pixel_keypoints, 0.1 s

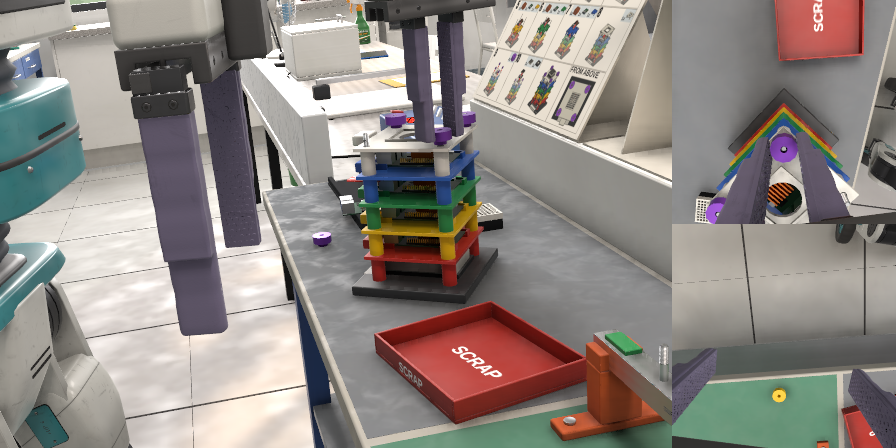R -68 24 508, 11 95 30, 4 -31 95, 128. L 110 -103 888, 10 95 31, -88 23 -41, 25. Base. Camera 379, -11 -95 -30

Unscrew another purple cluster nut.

R357264500 L594183500577361500628348499
